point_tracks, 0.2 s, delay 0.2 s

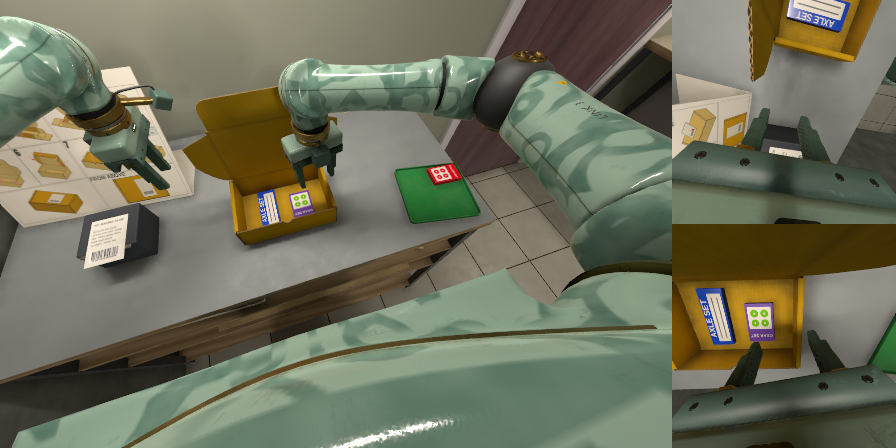R -46 -112 551, 0 46 89, 88 -43 23, 64. L -349 -100 472, 1 47 88, 27 85 -46, 40. Base. Camera 546, 0 -47 -88
0: (311.0, 134.4, 0.445)
1: (299.1, 182.1, 0.542)
2: (331.3, 168.5, 0.561)
10: (109.8, 122.5, 0.366)
11: (159.8, 184.9, 0.459)
12: (161.7, 162.3, 0.486)
base: (0.000, 0.000, 0.000)

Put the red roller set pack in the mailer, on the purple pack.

0: (359.8, 122.1, 0.451)
1: (342.8, 174.8, 0.544)
2: (366.4, 155.1, 0.572)
10: (109.7, 122.5, 0.366)
11: (159.7, 184.9, 0.458)
12: (161.6, 162.3, 0.486)
